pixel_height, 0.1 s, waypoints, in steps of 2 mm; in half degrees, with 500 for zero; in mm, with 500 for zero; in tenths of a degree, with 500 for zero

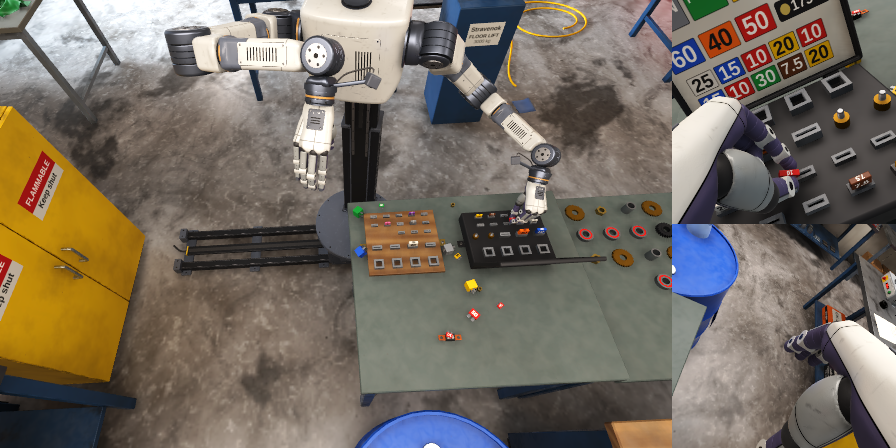R -50 639 526, 0 100 0, -22 0 -98, 96, tips 15 -12 123, 21 106 124, 4 106 125, -13 107 122, -28 104 102. L 546 1065 626, -31 94 -13, -4 12 99, 0, tips 11 -36 125, 17 -53 124, 7 -45 63, -10 -43 55, -22 -42 50. Base. Camera 2019, -3 86 50, 100 4 0

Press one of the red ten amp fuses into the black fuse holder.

R324164690 L516217482498500500506t501507499i499492499m500501501r500500502l500501502 B500500500
